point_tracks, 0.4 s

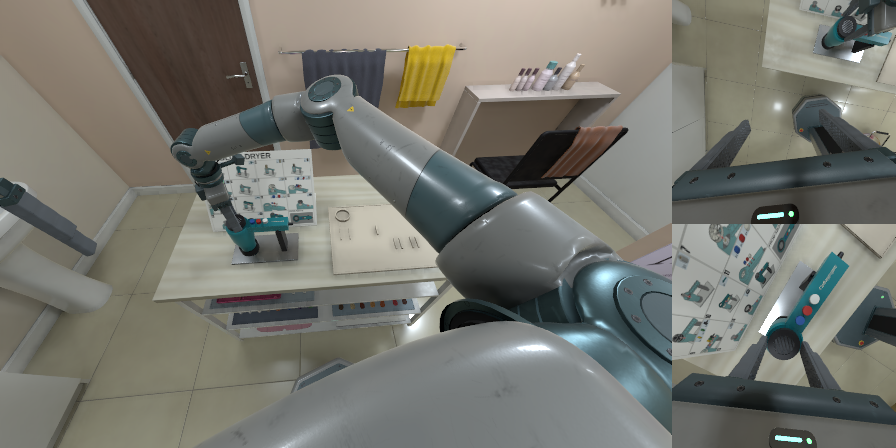R -324 -12 715, 0 62 79, 48 69 -54, 62. L -464 58 342, 0 62 79, 91 -32 25, 128. Base. Head -24 52. Camera 1581, 0 -62 -79
0: (217.8, 191.9, 0.621)
1: (230.6, 210.8, 0.738)
2: (236.4, 228.3, 0.693)
10: (-85.8, 208.3, 0.247)
11: (88.3, 244.2, 0.360)
12: (-33.8, 279.3, 0.323)
base: (0.000, 0.000, 0.000)
head: (-0.416, 0.905)

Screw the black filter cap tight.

0: (216.9, 189.5, 0.615)
1: (221.8, 213.1, 0.720)
2: (243.6, 221.9, 0.698)
10: (-85.8, 208.4, 0.247)
11: (88.3, 244.3, 0.360)
12: (-33.9, 279.3, 0.323)
